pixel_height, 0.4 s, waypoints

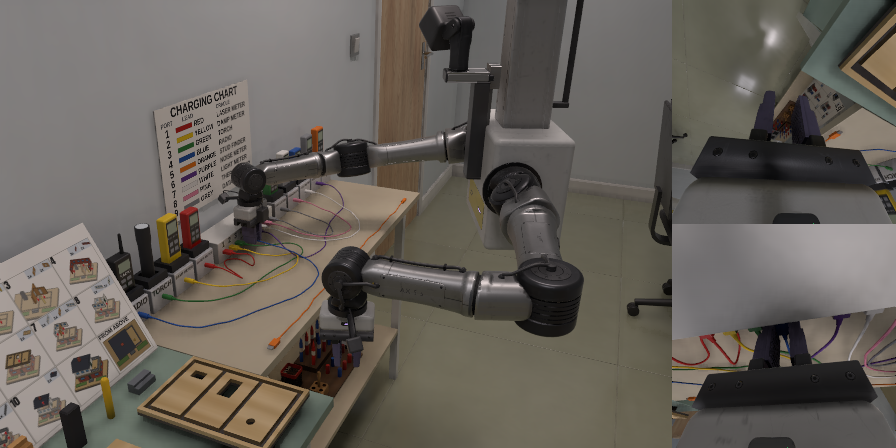R -233 728 1543, 0 100 0, 41 0 91, 15. L 20 680 931, 1 100 1, -100 1 9, 24. Base. Camera 768, 0 41 91, 100 0 0

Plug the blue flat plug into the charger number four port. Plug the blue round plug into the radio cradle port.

R246235041501500501485 L346354088 B500500500
